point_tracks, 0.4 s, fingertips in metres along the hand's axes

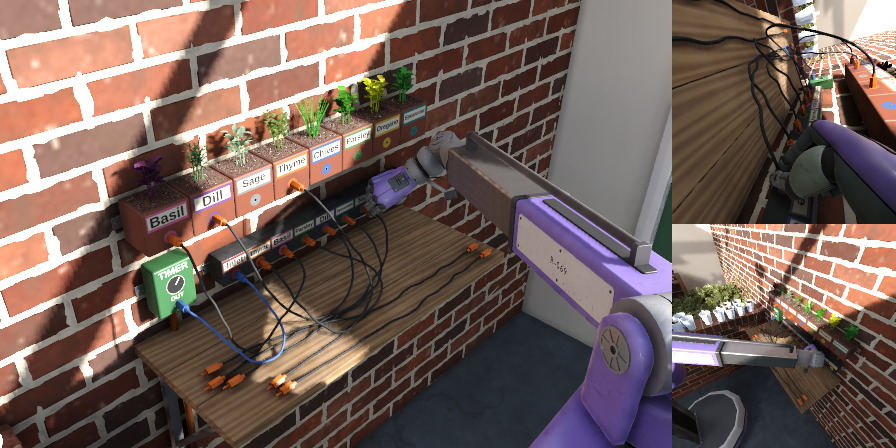R 89 -27 1543, -40 43 81, -76 34 -55, 0, tips 17 39 124, 17 55 121, 7 33 72, -8 29 65, -17 31 57. Base. Camera 878, 0 -85 -53
0: (396.9, 187.5, 1.445)
1: (375.8, 210.0, 1.548)
2: (369.6, 212.8, 1.537)
3 thumb: (0.017, 0.039, 0.124)
4 index: (0.017, 0.055, 0.121)
5 middle: (0.007, 0.033, 0.072)
6 ring: (-0.008, 0.029, 0.065)
7 little: (-0.017, 0.031, 0.057)
base: (0.000, 0.000, 0.000)

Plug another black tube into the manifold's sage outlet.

0: (397.3, 186.4, 1.440)
1: (377.3, 208.5, 1.546)
2: (368.5, 212.5, 1.530)
3 thumb: (0.015, 0.028, 0.121)
4 index: (0.016, 0.066, 0.123)
5 middle: (0.006, 0.036, 0.086)
6 ring: (-0.009, 0.031, 0.077)
7 little: (-0.018, 0.032, 0.071)
base: (-0.001, 0.000, 0.000)
